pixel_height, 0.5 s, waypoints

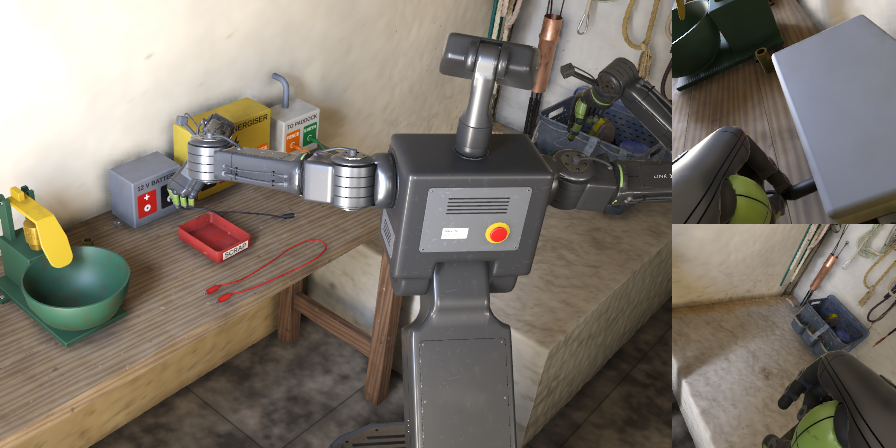R 623 859 1777, -17 98 3, 17 0 99, 15, tips 15 26 124, 15 69 125, 6 43 74, -10 40 66, -21 39 60. L -302 1133 1781, -10 96 26, 57 -16 81, 0, tips 5 -48 120, 17 -51 126, 7 -45 63, -10 -42 57, -22 -41 51. Base. Camera 1181, 4 55 84, 100 -8 0

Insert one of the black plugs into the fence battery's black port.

R570130322500500500499t500500500i500500500m500500500r500500500l501500500 L177197053502501501500t514478489i507533481m500501500r500500500l500500500 B500500500
